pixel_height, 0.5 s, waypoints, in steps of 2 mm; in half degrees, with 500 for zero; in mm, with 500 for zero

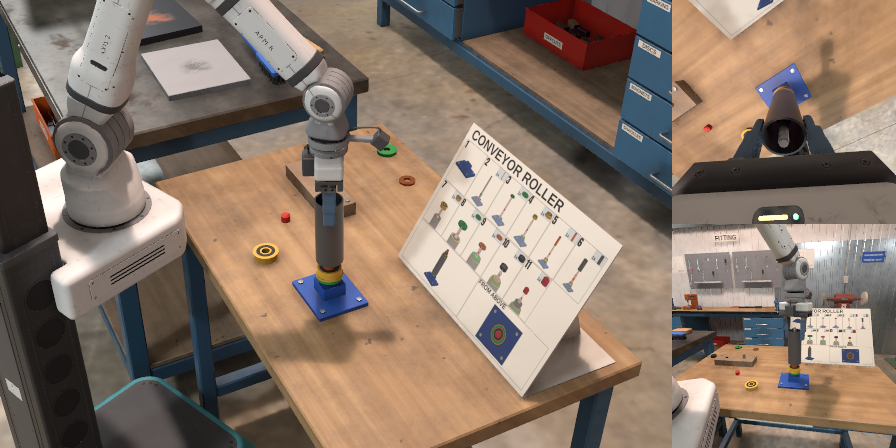R -15 947 1356, 0 100 0, 1 0 -100, 50. Camera 1943, 0 59 81, 100 0 0

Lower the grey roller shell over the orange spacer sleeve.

R328219487500500500490
